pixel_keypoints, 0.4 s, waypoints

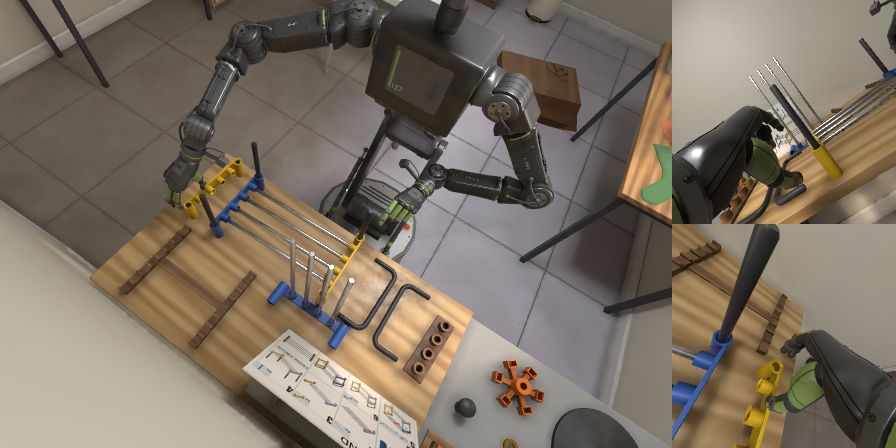R -438 -85 1045, -11 44 89, -63 66 -41, 73, tips 15 3 124, 24 91 126, 6 91 125, -10 40 66, -22 39 59. L 149 -7 1057, -59 76 26, 36 -5 93, 50, tips 15 -3 124, 15 -91 125, 7 -44 74, -10 -41 66, -21 -39 59. Base. Camera 1037, 11 -45 -89

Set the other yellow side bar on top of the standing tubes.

R347435538371452536344483534t500500500i500500499m500500500r500500499l500500500 L573449500550495496545496504t501500500i501500500m500500500r500500500l501499500 B500500500
